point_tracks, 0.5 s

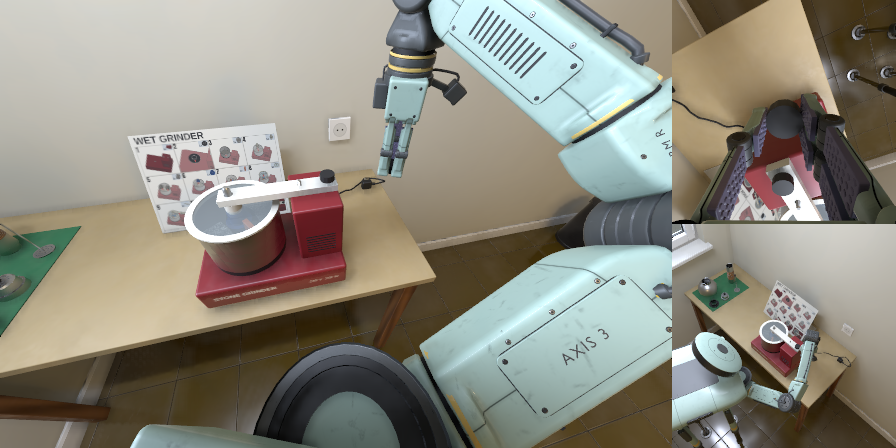R 107 -121 435, 0 68 73, -20 72 -66, 30. Base. Head 8 47. Camera 1346, 0 -68 -73
0: (404.0, 92.1, 0.347)
1: (390.7, 154.0, 0.451)
2: (389.8, 167.7, 0.418)
base: (0.000, 0.000, 0.000)
head: (0.139, 0.821)

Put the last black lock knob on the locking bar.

0: (358.4, 84.4, 0.343)
1: (351.5, 149.9, 0.444)
2: (355.9, 160.3, 0.419)
head: (0.140, 0.820)
